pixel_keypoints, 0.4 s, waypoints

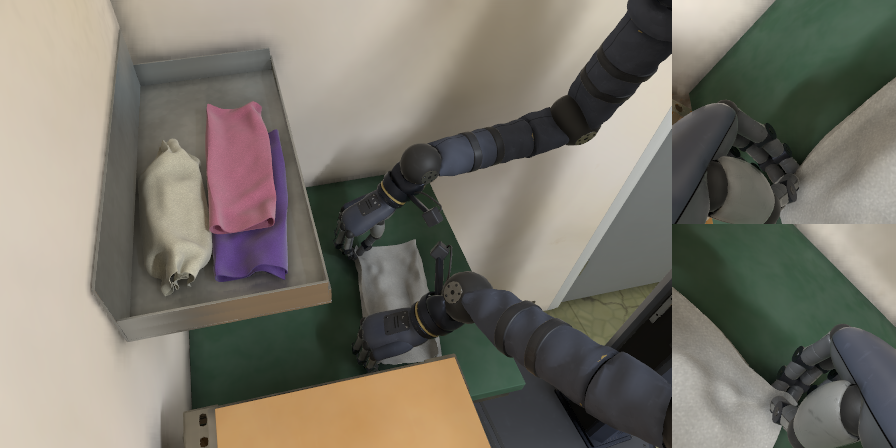R 46 55 1004, -5 66 75, -95 21 -24, 0, tips 16 46 120, 21 59 124, 4 60 124, -12 57 122, -28 59 109. L 73 216 868, -4 64 77, 100 1 5, 0, tips 16 -44 121, 21 -58 124, 4 -57 124, -13 -56 122, -28 -57 110. Camera 818, -1 -64 -76

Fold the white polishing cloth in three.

R527481502528539502518543502t503520490i499483494m500492497r500497500l500498500 L551634503548687503536687503t503477489i499517493m500508497r500502500l500502500
